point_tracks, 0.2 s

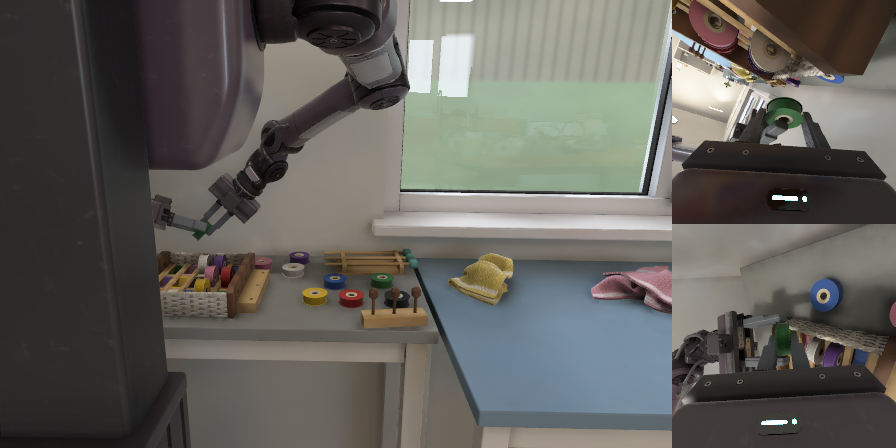R -298 5 1079, -72 67 19, 69 70 18, 17. L -314 9 1080, 91 28 30, -34 10 93, 50. Camera 411, 1 -96 -27
0: (241.4, 189.8, 1.056)
1: (200.1, 219.4, 1.076)
2: (212.1, 230.7, 1.082)
10: (145.6, 212.0, 1.044)
11: (198.2, 228.1, 1.113)
12: (200.4, 225.2, 1.047)

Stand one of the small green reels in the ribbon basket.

0: (241.5, 189.9, 1.056)
1: (203.0, 222.2, 1.077)
2: (209.4, 228.2, 1.081)
10: (145.4, 211.9, 1.044)
11: (197.8, 228.4, 1.122)
12: (200.5, 224.7, 1.039)
